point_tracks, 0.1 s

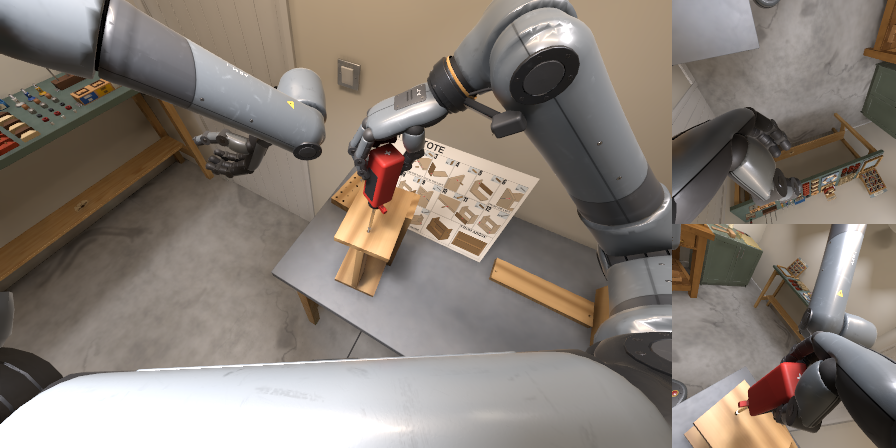R 75 -88 417, -1 53 85, -99 -13 7, 35, tips 8 20 122, 26 71 124, 6 72 124, -14 43 56. L -247 -139 496, -100 -5 3, 0 -52 -85, 40, tips 17 -19 124, 26 -75 125, 6 -75 124, -15 -76 121. Base. Head -2 58. Camera 781, 0 -53 -85
0: (397.3, 100.3, 0.316)
1: (398.0, 171.2, 0.416)
2: (364.3, 167.2, 0.419)
3: (0.008, 0.020, 0.122)
4: (0.026, 0.071, 0.124)
5: (0.006, 0.072, 0.124)
6: (-0.014, 0.043, 0.056)
10: (268.9, 154.2, 0.492)
11: (201.0, 139.5, 0.471)
12: (214.1, 162.8, 0.522)
13: (0.017, -0.019, 0.124)
14: (0.026, -0.075, 0.125)
15: (0.006, -0.075, 0.124)
16: (-0.015, -0.076, 0.121)
base: (0.000, 0.000, 0.000)
head: (-0.043, 1.008)

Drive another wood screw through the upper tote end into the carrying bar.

0: (395.8, 105.9, 0.322)
1: (392.6, 174.1, 0.422)
2: (368.3, 171.3, 0.425)
3: (0.018, 0.062, 0.107)
4: (0.024, 0.049, 0.117)
5: (0.006, 0.050, 0.113)
6: (-0.013, 0.043, 0.057)
10: (268.9, 154.1, 0.492)
11: (201.0, 139.3, 0.471)
12: (214.2, 162.8, 0.522)
14: (0.026, -0.074, 0.125)
